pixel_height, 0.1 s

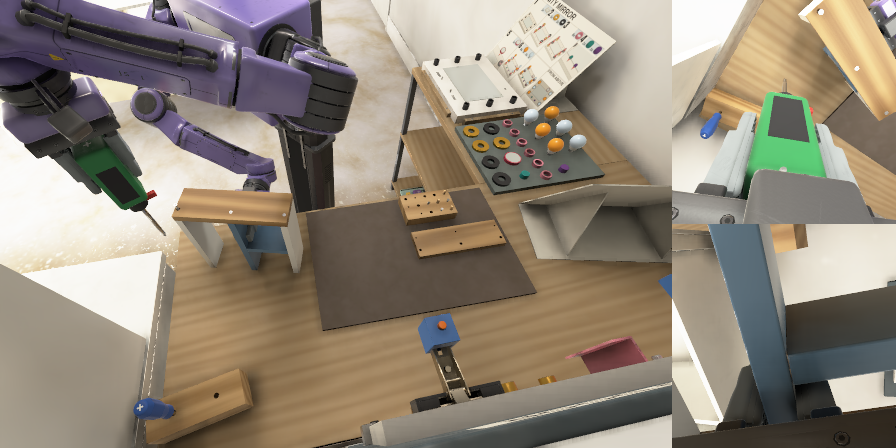R -236 655 415, -8 0 -100, 100 0 -8, 20. L -327 334 317, 1 100 -1, 82 0 58, 46. Base. Camera 799, -1 83 56, 100 2 0

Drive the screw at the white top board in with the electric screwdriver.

R243233144500500500480 L110138481501534500490
